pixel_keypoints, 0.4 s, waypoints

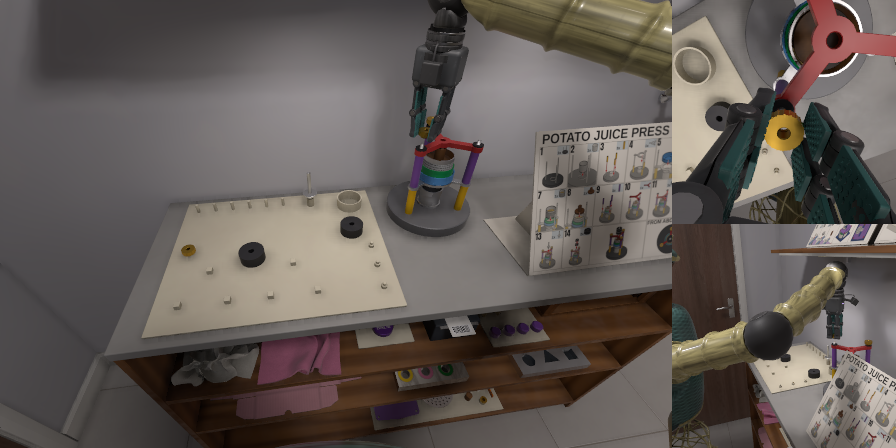R 188 -201 635, -1 76 65, 83 37 -43, 26. Base. Head -3 41. Camera 526, 0 -75 -66

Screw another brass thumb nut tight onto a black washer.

R599268513580358508594363516 B500500500
